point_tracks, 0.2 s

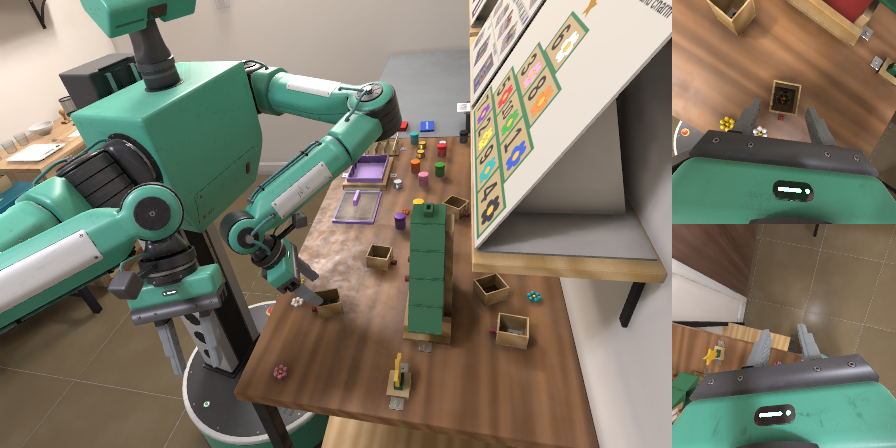R -187 183 561, 20 96 20, -98 21 -3, 40. L -47 136 886, 62 58 52, 15 57 -81, 66. Base. Camera 697, -14 -79 -59
0: (172.1, 275.5, 0.537)
1: (218.3, 353.8, 0.561)
2: (174.7, 363.3, 0.560)
10: (273.8, 256.3, 0.823)
11: (315.3, 301.1, 0.852)
12: (311.0, 273.1, 0.921)
base: (0.000, 0.000, 0.000)

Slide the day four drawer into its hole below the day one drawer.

0: (172.0, 275.6, 0.537)
1: (218.3, 353.9, 0.561)
2: (174.7, 363.5, 0.560)
10: (274.1, 257.2, 0.825)
11: (315.5, 301.9, 0.853)
12: (311.2, 273.9, 0.923)
